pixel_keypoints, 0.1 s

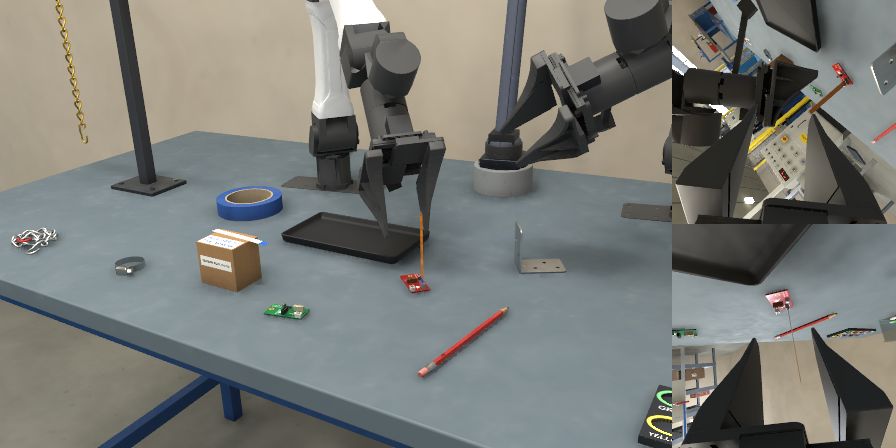R 90 4 904, 17 90 -41, 98 -13 12, 50. L 233 -102 889, -87 42 26, 27 85 -45, 50. Camera 1243, -6 -93 -36

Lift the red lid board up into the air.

R551392499544513499593504499
